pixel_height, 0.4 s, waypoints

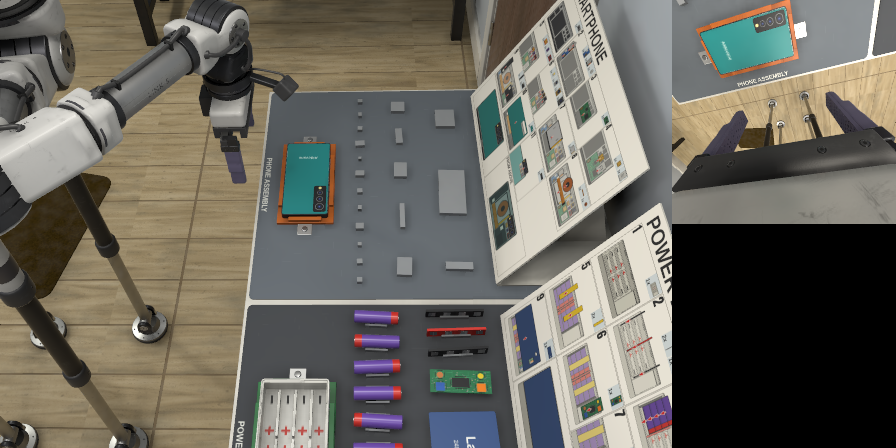R -173 794 771, 1 100 -1, -2 -1 -100, 110. Base. Camera 936, -3 79 61, 100 4 0

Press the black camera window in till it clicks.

R240146142500500501500 B500500500
